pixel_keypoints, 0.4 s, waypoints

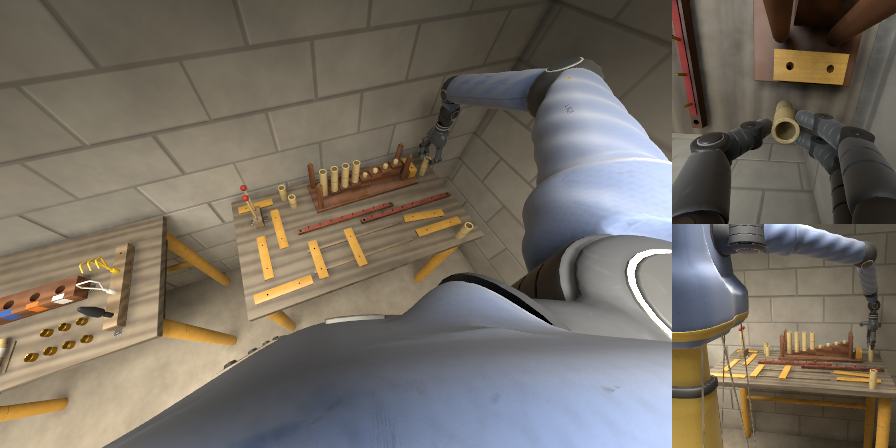R 474 -336 1158, 0 52 86, -34 -80 49, 28, tips 0 -26 177, 15 25 179, -15 25 179. Base. Head -16 58. Camera 924, 0 -52 -85

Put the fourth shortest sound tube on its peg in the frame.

R599373500592404504589399497t500516494i500489496m500489496 B500500500
